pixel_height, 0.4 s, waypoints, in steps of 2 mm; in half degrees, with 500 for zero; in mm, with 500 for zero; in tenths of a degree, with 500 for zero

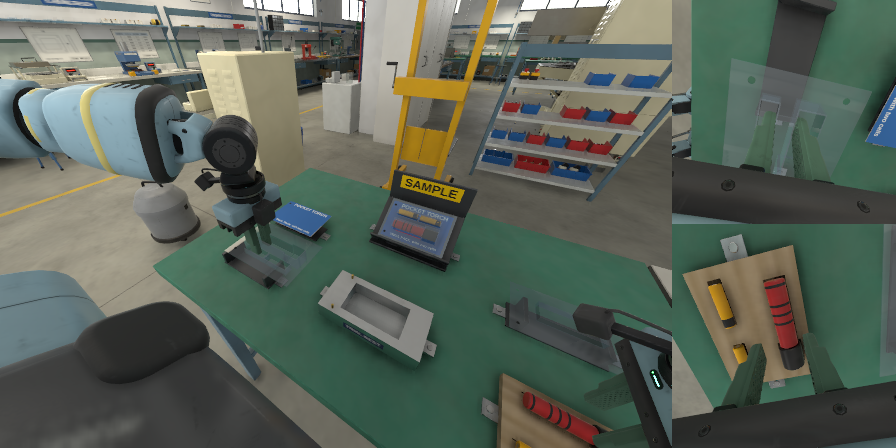R 329 360 60, -1 100 0, 52 1 85, 38. L -157 328 336, -1 100 1, 52 0 86, 18. Base. Camera 1269, 0 63 77, 100 0 0

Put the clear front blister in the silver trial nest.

R604420455 L329269470499499500497 B500500500
